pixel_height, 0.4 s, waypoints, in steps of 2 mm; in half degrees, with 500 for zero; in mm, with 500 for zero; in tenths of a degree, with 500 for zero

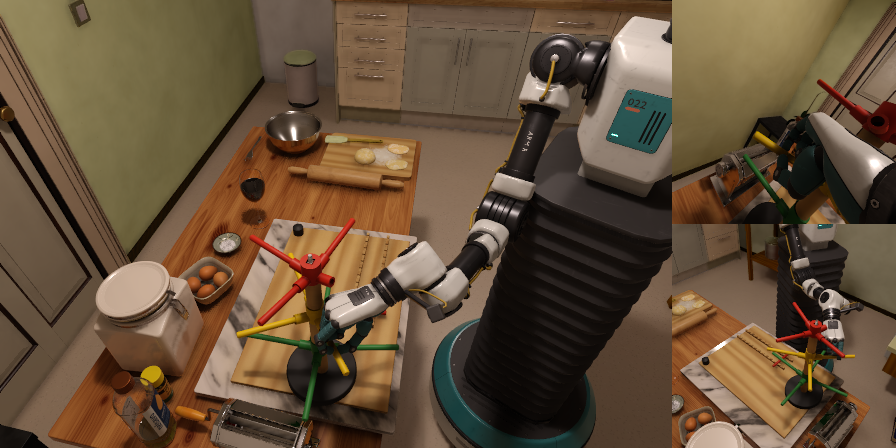R -29 704 411, -40 86 -33, -83 -49 -26, 0, tips 18 36 106, 19 56 108, 7 45 63, -10 43 56, -22 42 51. Base. Camera 1712, -2 69 73, 100 3 0

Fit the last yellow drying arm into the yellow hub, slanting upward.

R332353504500500500500t501516491i503484489m500500500r500500500l500500500 B500499500
